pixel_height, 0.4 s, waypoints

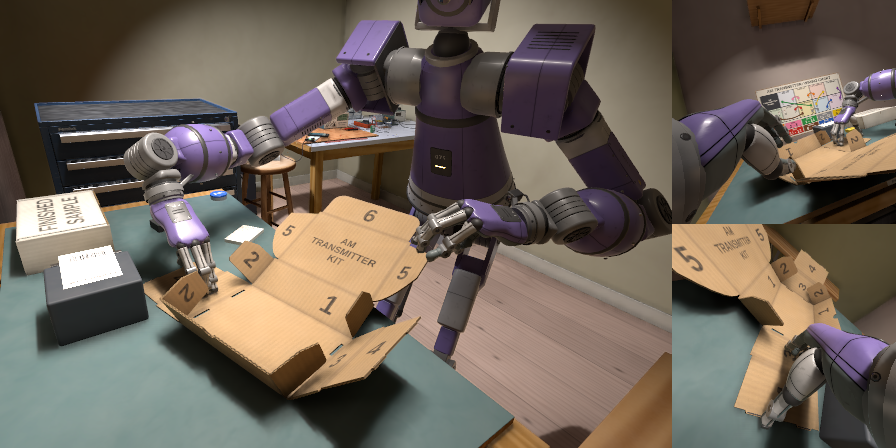R -241 390 622, -2 100 1, 69 2 -73, 96, tips 15 -13 123, 21 106 124, 4 107 125, -12 107 121. L 154 272 534, -76 65 1, 59 68 43, 26, tips 14 -25 124, 24 -66 126, 6 -67 125, -10 -40 66. Base. Camera 419, 2 41 91, 100 -5 0

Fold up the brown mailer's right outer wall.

R194276021503501502500t501499500i500500500m497501502r500500500 L445238156487517491504t501501500i499496499m500498500r500500500 B500500500
